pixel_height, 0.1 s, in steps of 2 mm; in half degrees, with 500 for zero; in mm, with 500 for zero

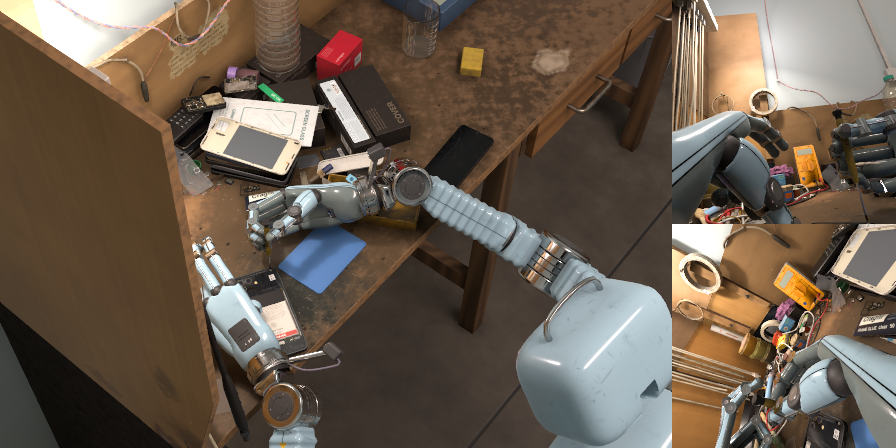R -104 1286 978, -45 -12 -88, -86 32 39, 4, tips 17 76 127, 24 94 124, 7 100 128, -11 108 123, -28 111 106. L -161 1323 919, -11 60 80, 60 68 -43, 108, tips 15 -30 126, 25 -155 128, 6 -155 127, -9 -63 72, -21 -61 62. Camera 2145, 0 79 61, 100 0 0

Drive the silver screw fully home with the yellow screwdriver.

R266232430501475501496t502507498i499492497m501500500r500500500l500499500 L229277410500500500500t499502500r500500500l501500500
